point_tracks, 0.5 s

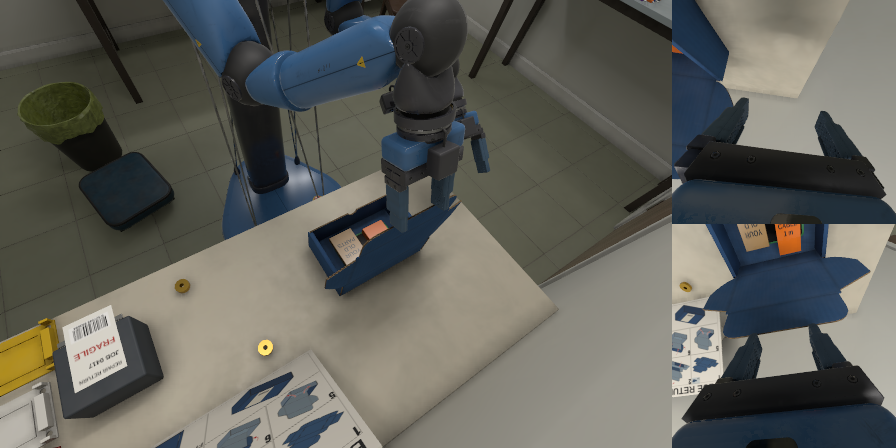R 122 -21 464, 14 75 64, 86 -42 31, 67. L 278 -107 690, 31 93 20, 90 -35 27, 94. Base. Camera 1453, 6 -50 -87
0: (422.2, 131.5, 0.386)
1: (395.0, 221.1, 0.450)
2: (441.2, 197.0, 0.477)
10: (450.5, 118.3, 0.666)
11: (483.6, 165.5, 0.705)
12: (442.1, 181.9, 0.675)
base: (0.000, 0.000, 0.000)

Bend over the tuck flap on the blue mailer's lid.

0: (419.8, 132.2, 0.389)
1: (393.7, 221.3, 0.453)
2: (439.9, 197.3, 0.479)
10: (450.2, 117.8, 0.665)
11: (483.4, 165.0, 0.705)
12: (441.9, 181.4, 0.674)
